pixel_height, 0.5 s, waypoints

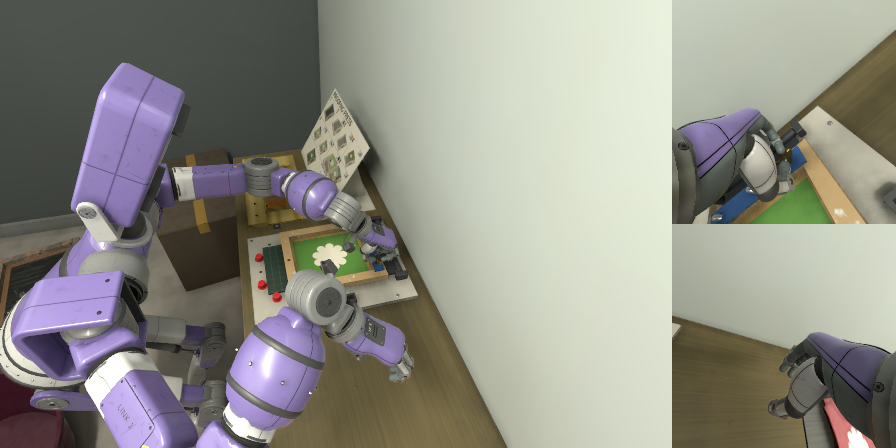R 75 631 283, 0 100 0, 98 0 -19, 46, tips 15 17 125, 21 77 126, 4 77 126, -13 77 122. L 116 765 618, -3 100 5, -99 -2 -14, 5, tips 17 -31 106, 19 -59 107, 7 -44 66, -10 -41 59. Base. Camera 822, 0 71 71, 100 0 0

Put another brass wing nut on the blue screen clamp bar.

R377358192500500500501t500499500i500499500m500500500r500499500 L377260056500500500510t500506500i499492500m500500506r500501506 B500500500
